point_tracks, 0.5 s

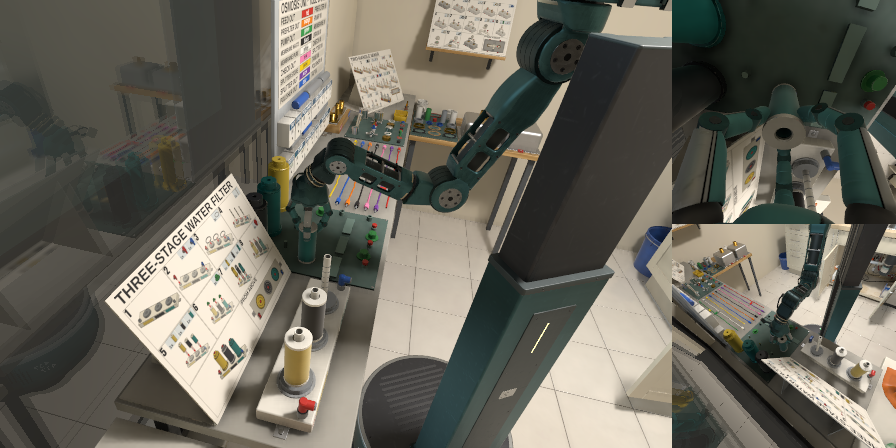R -73 15 1028, -9 82 56, 85 36 -38, 37, tips 0 -26 150, 23 13 150, -24 14 151. Base. Camera 697, 9 -82 -56
0: (309.6, 188.8, 0.960)
1: (298.2, 225.0, 1.039)
2: (316.2, 232.9, 1.017)
3: (0.000, -0.026, 0.150)
4: (0.023, 0.013, 0.150)
5: (-0.024, 0.014, 0.151)
base: (0.000, 0.000, 0.000)

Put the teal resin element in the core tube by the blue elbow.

0: (310.0, 183.0, 0.950)
1: (300.7, 221.0, 1.026)
2: (314.1, 226.8, 1.010)
3: (0.000, 0.001, 0.135)
4: (-0.013, -0.007, 0.126)
5: (0.015, -0.008, 0.123)
